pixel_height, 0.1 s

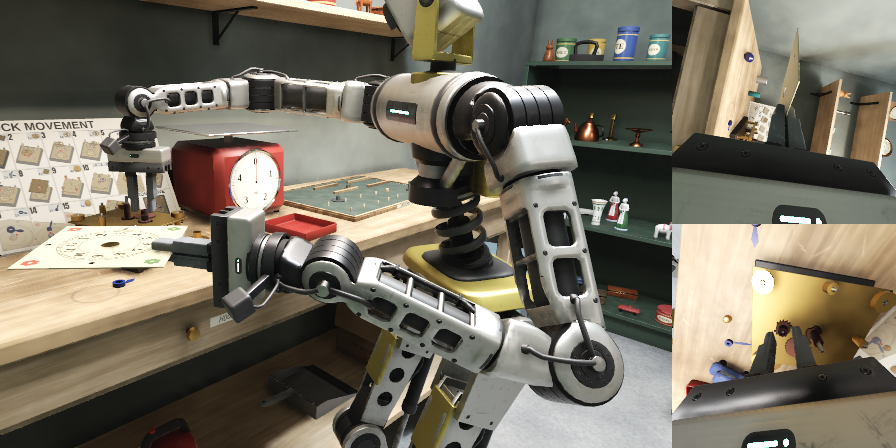R -390 256 997, 0 100 0, -100 0 3, 24. L -200 199 568, -97 0 23, 0 -100 0, 1. Base. Camera 370, 1 27 96, 100 -3 0

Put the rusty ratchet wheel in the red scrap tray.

R143212099500500500500 L164247171500500501499 B500500500
